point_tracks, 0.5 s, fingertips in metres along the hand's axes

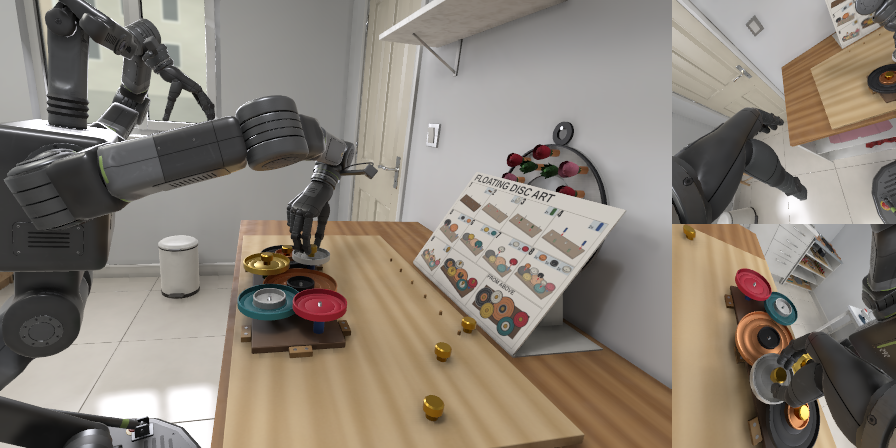R -55 47 805, -8 96 28, -52 20 -83, 29, tips 15 25 125, 24 70 125, 7 69 126, -10 40 66, -21 39 60. L -414 -297 1020, -7 96 27, -89 7 -46, 96, tips 15 12 123, 21 -106 124, 4 -106 125, -13 -107 122, -28 -104 102. Base. Camera 372, 7 -96 -27
0: (313.4, 191.1, 0.772)
1: (316.4, 241.4, 0.826)
2: (303.7, 247.0, 0.785)
3 thumb: (0.015, 0.025, 0.125)
4 index: (0.024, 0.070, 0.125)
5 middle: (0.007, 0.069, 0.126)
6 ring: (-0.010, 0.040, 0.066)
7 little: (-0.021, 0.039, 0.060)
10: (186.1, 71.8, 0.987)
11: (165.4, 116.2, 0.993)
12: (209.6, 118.9, 1.046)
13 thumb: (0.015, 0.012, 0.123)
14 index: (0.021, -0.106, 0.124)
15 middle: (0.004, -0.106, 0.125)
16 ring: (-0.013, -0.107, 0.122)
17 little: (-0.028, -0.104, 0.102)
base: (0.000, 0.000, 0.000)

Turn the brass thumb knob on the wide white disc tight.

0: (313.4, 191.9, 0.774)
1: (315.9, 242.9, 0.822)
2: (305.0, 246.9, 0.791)
3 thumb: (0.015, 0.031, 0.125)
4 index: (0.024, 0.066, 0.125)
5 middle: (0.007, 0.062, 0.126)
6 ring: (-0.010, 0.041, 0.066)
10: (186.1, 71.9, 0.988)
11: (165.4, 116.2, 0.993)
12: (209.6, 118.9, 1.047)
